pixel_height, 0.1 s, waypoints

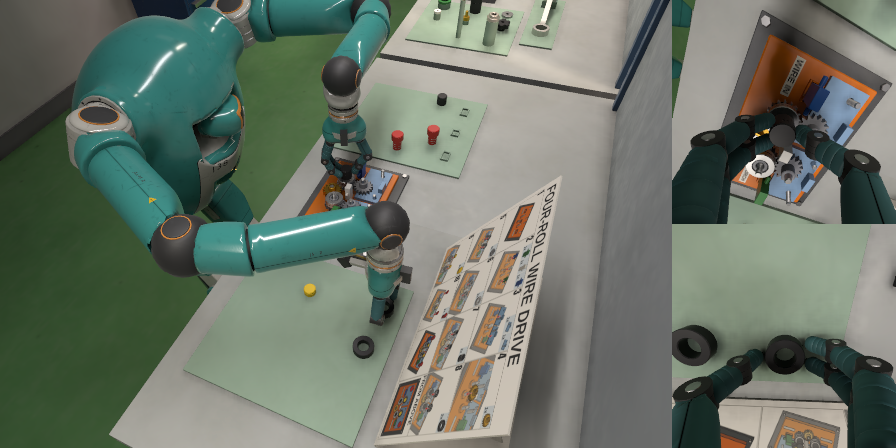R 44 770 453, 1 100 0, 31 0 95, 41, tips 0 -29 145, 12 28 147, -12 29 146. L -18 713 772, 0 100 1, 100 0 -3, 18, tips 0 18 145, 12 -17 146, -12 -17 146. Base. Camera 786, -4 76 65, 100 6 0

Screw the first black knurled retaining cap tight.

R383304017500499500499t500500500i500499500m500499500 L345168073500532501484t500490496i500508497m500507497 B500500500
